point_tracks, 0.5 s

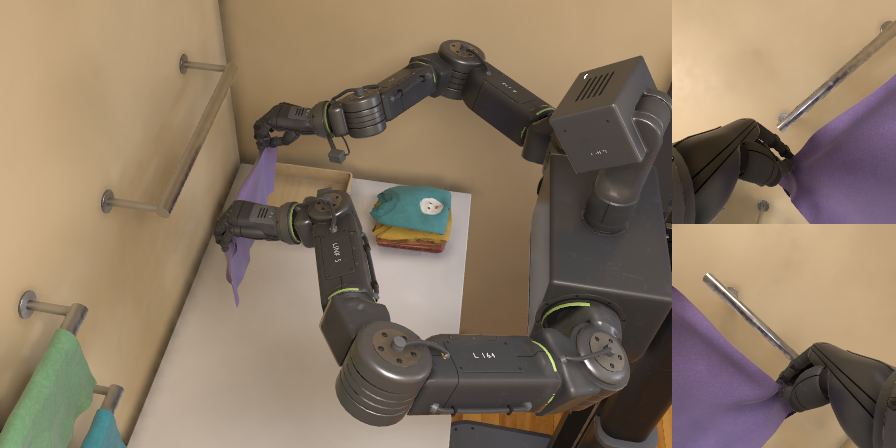R -128 -143 1305, -53 47 70, -82 -49 -30, 0, tips 9 42 100, 17 46 105, 3 49 106, -10 43 100, -23 43 92. L -172 17 1162, -54 45 71, 82 49 31, 0, tips 16 -41 102, 19 -50 106, 3 -39 103, -10 -43 100, -23 -41 92. Base. Camera 2121, 0 -67 -75
0: (297.6, 106.3, 1.221)
1: (269.5, 147.8, 1.308)
2: (260.2, 142.1, 1.302)
3: (0.009, 0.042, 0.100)
4: (0.017, 0.046, 0.105)
5: (0.003, 0.049, 0.106)
6: (-0.010, 0.043, 0.100)
7: (-0.023, 0.043, 0.092)
10: (263.9, 198.3, 1.077)
11: (234.9, 236.4, 1.165)
12: (224.3, 230.5, 1.159)
13: (0.016, -0.041, 0.102)
14: (0.019, -0.050, 0.106)
15: (0.003, -0.039, 0.103)
16: (-0.010, -0.043, 0.100)
17: (-0.023, -0.041, 0.092)
base: (0.000, 0.000, 0.000)

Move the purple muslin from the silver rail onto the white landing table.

0: (285.0, 140.0, 1.262)
1: (263.4, 180.5, 1.351)
2: (254.0, 175.6, 1.346)
3: (0.017, 0.063, 0.088)
4: (0.017, 0.030, 0.097)
5: (0.003, 0.039, 0.101)
6: (-0.010, 0.043, 0.101)
10: (251.1, 232.6, 1.117)
11: (229.5, 269.9, 1.207)
12: (218.8, 264.8, 1.203)
13: (0.017, -0.064, 0.087)
14: (0.016, -0.028, 0.097)
15: (0.004, -0.036, 0.101)
